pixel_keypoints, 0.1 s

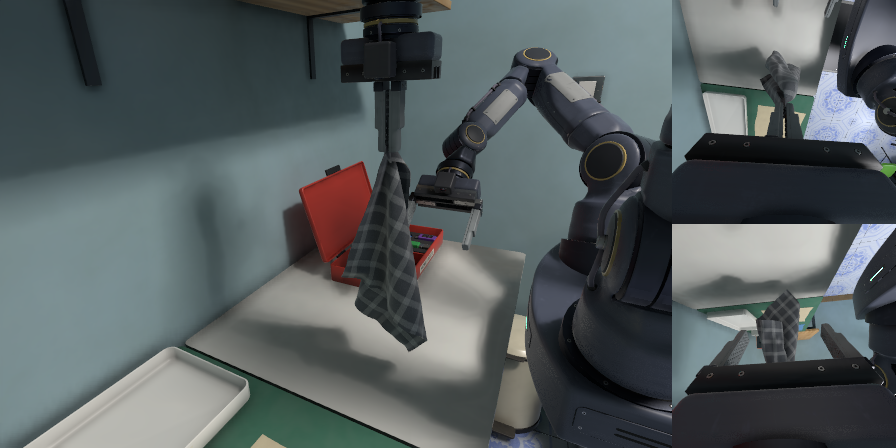R 176 22 665, -39 83 -40, 85 16 -50, 105. L 69 -105 473, 4 93 36, 89 13 -44, 3. Base. Camera 451, -4 -93 -36

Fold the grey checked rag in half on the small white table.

L553221500563377498542376502 B500500500
